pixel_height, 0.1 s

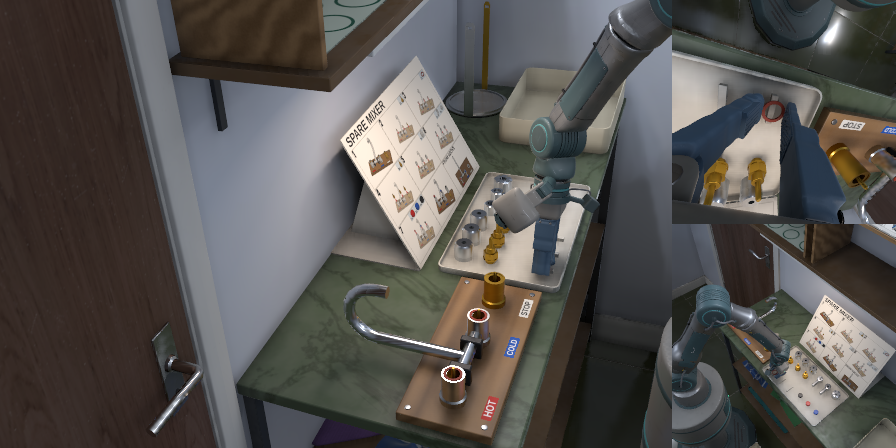R 317 901 1184, -10 97 -24, -39 -26 -88, 26. Base. Camera 924, -4 55 84, 100 8 0

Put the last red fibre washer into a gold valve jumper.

R540262034500500500474 B500500500
